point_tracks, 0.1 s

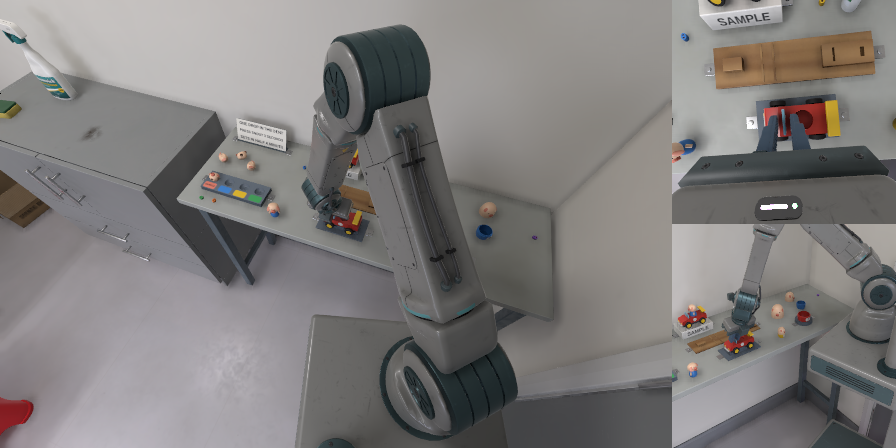R -1 -36 887, 14 17 98, 94 29 -19, 17. Base. Camera 789, 0 -54 -84
0: (327.8, 201.1, 0.770)
1: (328.7, 209.0, 0.891)
2: (340.5, 212.6, 0.884)
base: (0.000, 0.000, 0.000)

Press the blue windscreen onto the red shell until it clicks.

0: (327.8, 201.3, 0.771)
1: (328.2, 209.1, 0.892)
2: (340.9, 212.9, 0.884)
